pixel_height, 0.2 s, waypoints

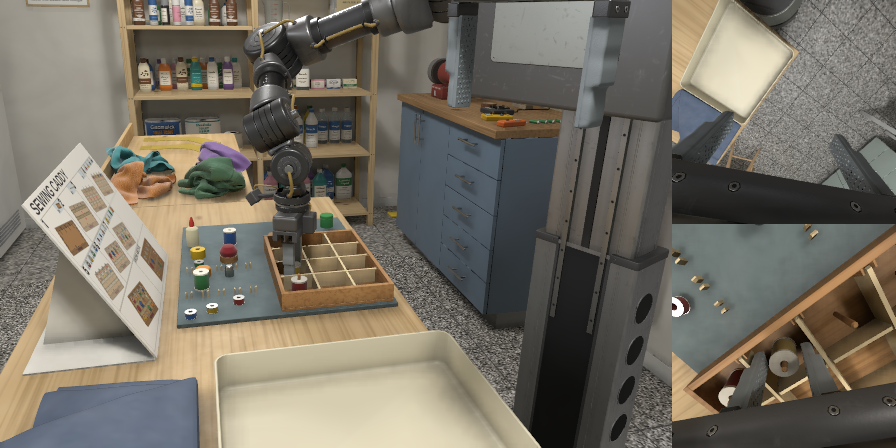R -81 459 1036, -1 100 0, 19 0 98, 39. L 144 59 457, 0 100 0, 60 0 -80, 110. Base. Camera 505, 0 34 94, 100 -1 0

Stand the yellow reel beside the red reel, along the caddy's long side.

R292265047500500500505 L517100446 B500500500
